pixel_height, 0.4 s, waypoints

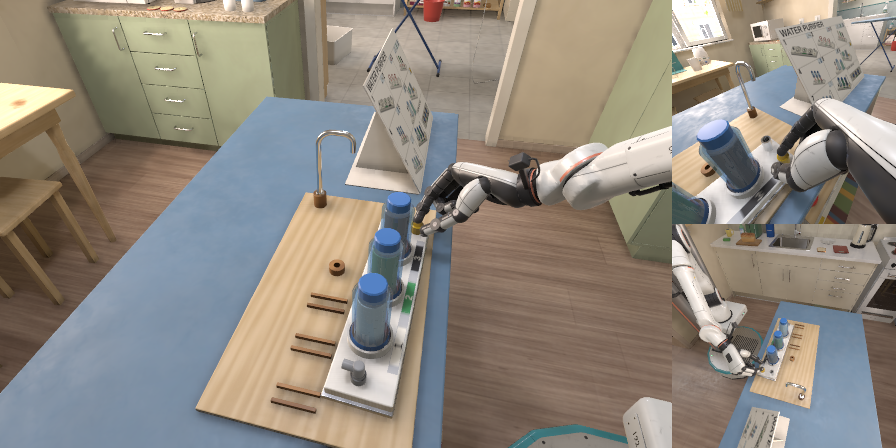R 167 529 602, -67 73 -12, -20 -2 98, 3, tips 21 48 176, 23 83 178, 9 62 105, -14 57 94, -31 56 84. Base. Camera 606, -1 66 75, 100 2 0

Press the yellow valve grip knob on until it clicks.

R424227063499500498502t500500500i497504501m500499500r500500499l500500500 B500500500
